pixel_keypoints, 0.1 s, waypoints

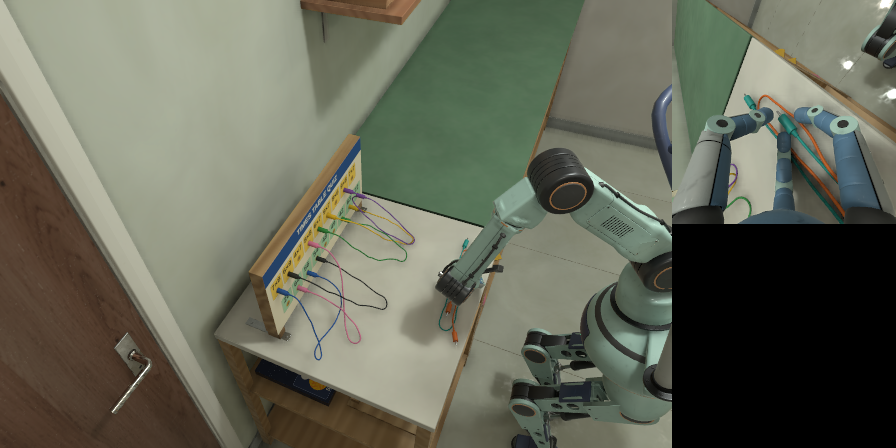R 378 125 1455, 37 -9 92, -23 96 18, 28, tips 0 -22 147, 19 11 147, -19 11 147. Base. Camera 1198, -6 -68 -73

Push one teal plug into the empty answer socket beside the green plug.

R625578503633556504629576502t500500500i501500500m500500500 B501500499
